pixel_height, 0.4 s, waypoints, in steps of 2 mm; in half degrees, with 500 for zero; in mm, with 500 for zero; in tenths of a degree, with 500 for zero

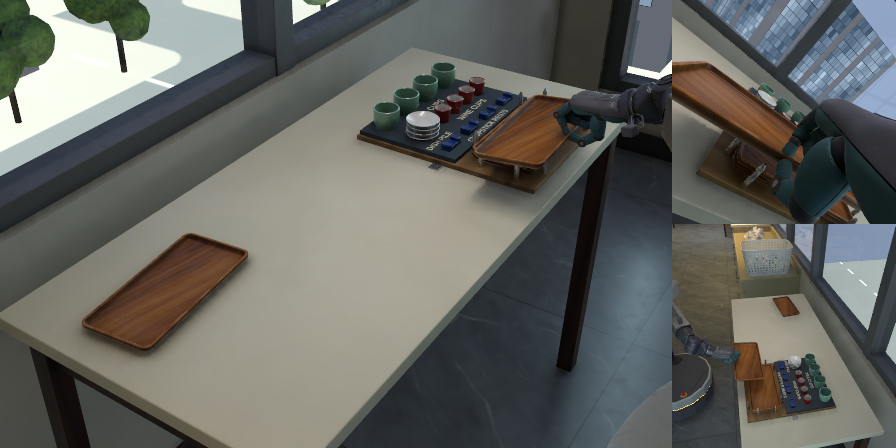R 435 827 1526, -31 91 28, -68 -42 60, 0, tips 17 39 103, 20 53 103, 7 33 70, -8 29 63, -17 32 56. Base. Camera 1755, -1 56 83, 100 2 0

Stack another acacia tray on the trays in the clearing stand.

R566136465501500500500t504519486i505482483m500500500r499500499l501500501 B508493500
